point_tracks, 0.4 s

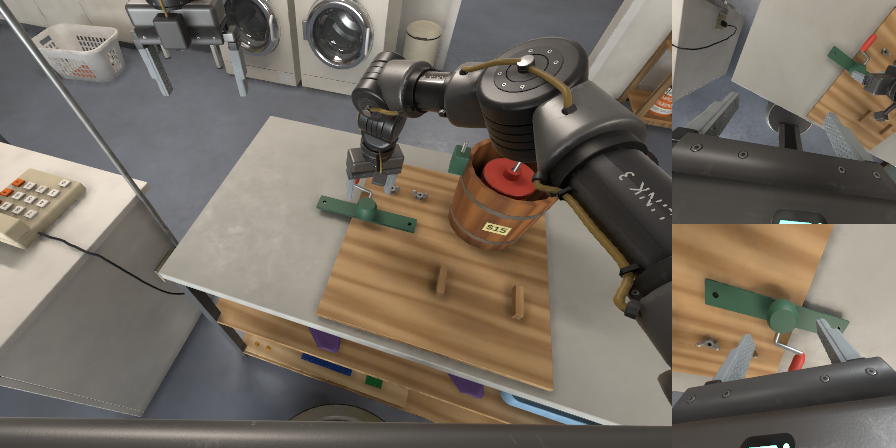R 77 -77 774, -4 57 82, -98 15 -15, 81. L -205 -215 513, 0 58 81, 100 1 -1, 110. Camera 688, 0 -58 -81
0: (375.3, 151.9, 0.676)
1: (388.5, 187.3, 0.782)
2: (347.1, 193.0, 0.767)
10: (172.1, -2.9, 0.416)
11: (244.8, 85.2, 0.513)
12: (161.4, 84.7, 0.514)

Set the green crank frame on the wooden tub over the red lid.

0: (371.1, 170.5, 0.722)
1: (385.7, 201.8, 0.826)
2: (346.4, 208.1, 0.813)
10: (172.1, -2.8, 0.416)
11: (244.7, 85.2, 0.513)
12: (161.4, 84.8, 0.514)
